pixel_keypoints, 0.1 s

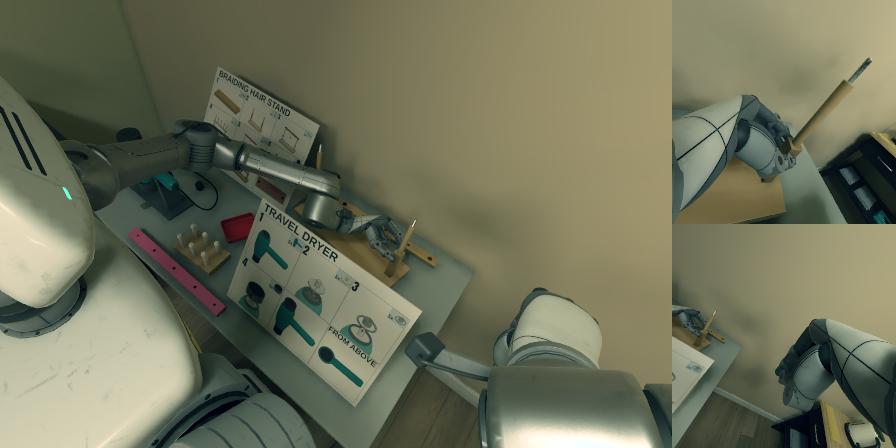R 204 143 403, 11 52 85, 65 -68 33, 0, tips 23 48 87, 19 51 134, 6 47 80, -10 43 71. L 158 75 906, 58 81 2, -69 51 -52, 16, tips 16 -32 134, 25 -64 136, 7 -65 135, -11 -47 60. Base. Camera 861, 11 -61 -78

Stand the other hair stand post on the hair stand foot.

R715636500669692500677671500t500500500i500500500m500500500r500500500 L532486501557545505561539496t498488497i499506498m500505498r500501500 B500500500
